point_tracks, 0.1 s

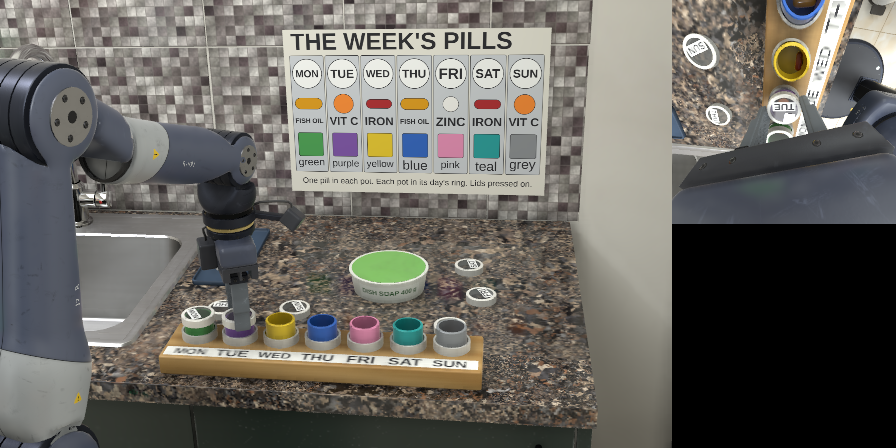R -133 121 1303, 5 92 39, 26 37 -89, 45. Base. Camera 1535, -4 -92 -39
0: (230.0, 230.8, 1.257)
1: (233.7, 300.9, 1.332)
2: (241.9, 322.2, 1.275)
base: (0.000, 0.000, 0.000)

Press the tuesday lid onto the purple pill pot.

0: (230.6, 238.0, 1.260)
1: (234.7, 309.2, 1.331)
2: (241.7, 327.5, 1.282)
